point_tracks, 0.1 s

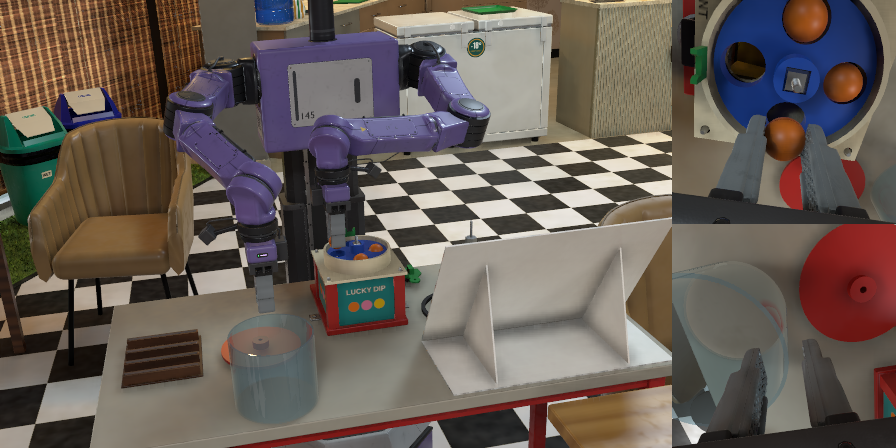R -125 136 1366, 6 93 36, -19 -34 92, 30. L 1 29 1575, 5 93 35, 19 34 -92, 29. Base. Camera 770, -5 -93 -36
0: (258.1, 236.9, 1.323)
1: (265.7, 305.9, 1.343)
2: (262.8, 293.7, 1.388)
10: (332.2, 181.0, 1.532)
11: (337.7, 241.3, 1.552)
12: (333.2, 232.7, 1.598)
base: (0.000, 0.000, 0.000)

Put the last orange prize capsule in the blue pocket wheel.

10: (332.3, 182.6, 1.533)
11: (337.3, 242.0, 1.557)
12: (333.7, 234.9, 1.594)
